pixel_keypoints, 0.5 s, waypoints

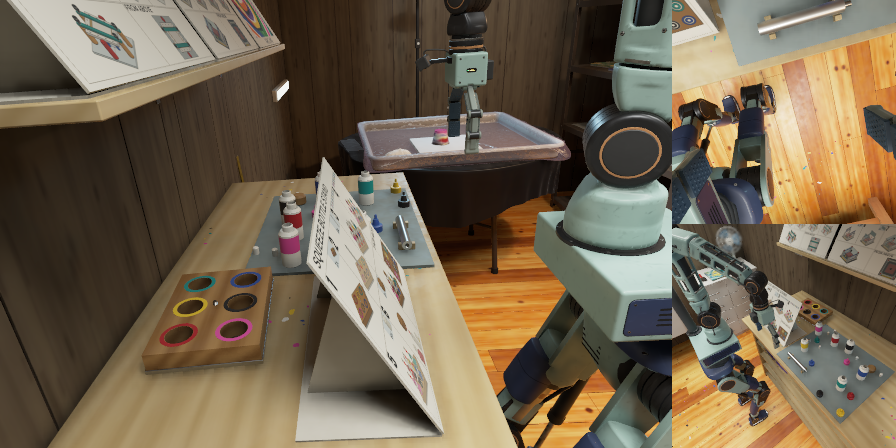R 263 -166 940, 7 91 40, 1 -40 91, 138. Base. Camera 1342, -7 -91 -40

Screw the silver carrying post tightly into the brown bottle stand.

R616371560622469556613437549 B500500500
